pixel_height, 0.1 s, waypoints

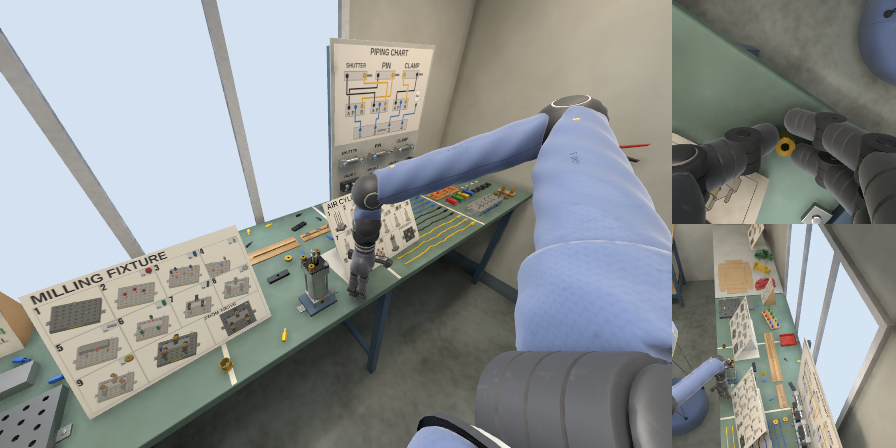R 84 611 508, 0 100 0, -42 0 -91, 6, tips 0 -16 176, 15 10 177, -15 16 178. Base. Camera 634, 0 57 82, 100 0 0

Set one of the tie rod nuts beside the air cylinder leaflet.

R360286025500500500507t500496500i500505500m500504500 B500500501
